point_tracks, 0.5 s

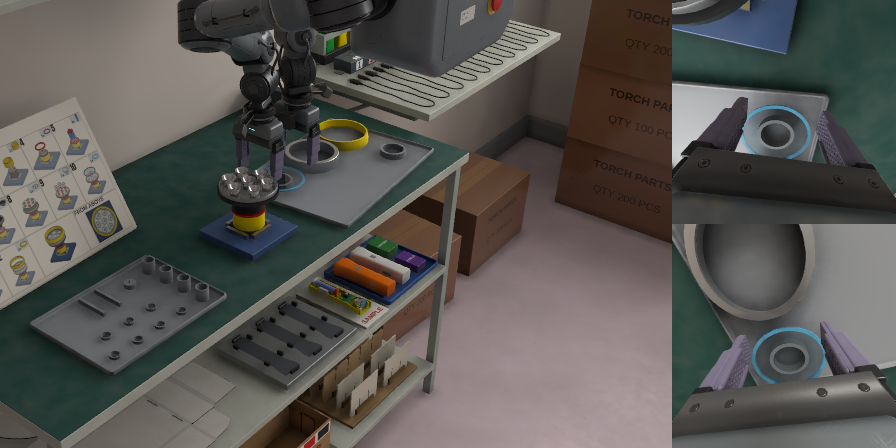R -93 -166 2280, -4 85 52, 81 33 -49, 84. L -171 -124 2185, -4 85 52, -81 -33 48, 84. Base. Camera 1125, 4 -85 -53
0: (296.1, 104.8, 2.217)
1: (278.1, 145.4, 2.305)
2: (312.9, 158.5, 2.254)
10: (258.5, 119.1, 2.122)
11: (240.7, 160.8, 2.210)
12: (276.7, 174.9, 2.160)
base: (0.000, 0.000, 0.000)

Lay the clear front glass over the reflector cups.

0: (296.0, 104.7, 2.217)
1: (278.0, 145.3, 2.305)
2: (312.8, 158.5, 2.254)
10: (258.1, 123.2, 2.127)
11: (240.3, 164.3, 2.215)
12: (276.1, 178.7, 2.165)
